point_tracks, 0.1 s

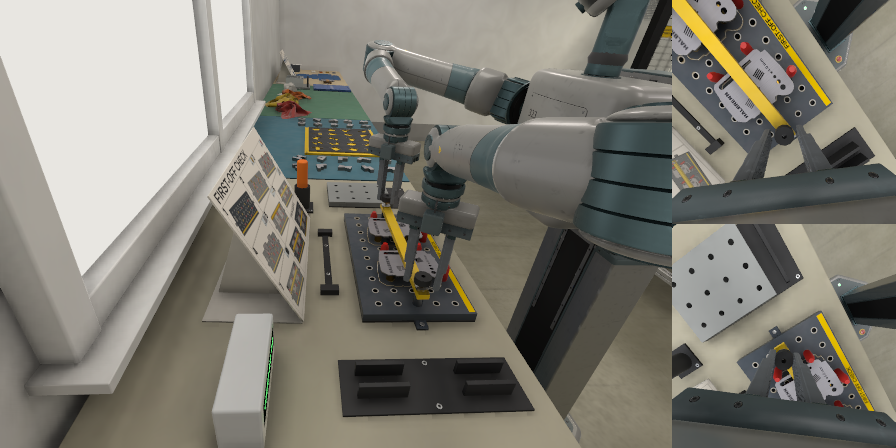R 145 -76 997, -6 87 49, 81 33 -49, 30. L 169 105 686, -6 87 49, 90 26 -36, 46. Base. Camera 485, 6 -87 -49
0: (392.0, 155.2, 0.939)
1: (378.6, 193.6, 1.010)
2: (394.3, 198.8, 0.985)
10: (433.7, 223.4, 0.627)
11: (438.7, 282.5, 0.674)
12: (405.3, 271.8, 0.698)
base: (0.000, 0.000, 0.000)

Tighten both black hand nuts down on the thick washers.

0: (391.8, 157.2, 0.942)
1: (379.9, 196.0, 1.010)
2: (392.5, 200.2, 0.990)
10: (433.7, 223.3, 0.627)
11: (438.8, 282.5, 0.674)
12: (405.4, 271.8, 0.698)
